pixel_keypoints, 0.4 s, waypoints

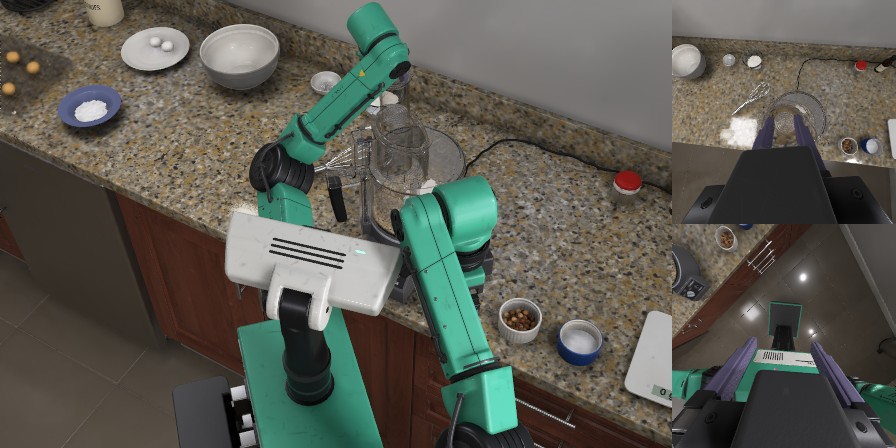R 167 129 1258, 4 66 75, 24 73 -65, 80. L 109 -278 1676, 22 18 96, 93 24 -26, 28. Camera 1611, -4 -66 -75

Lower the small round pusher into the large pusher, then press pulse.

R623557500606594500629679500 L547244499571282499544274500
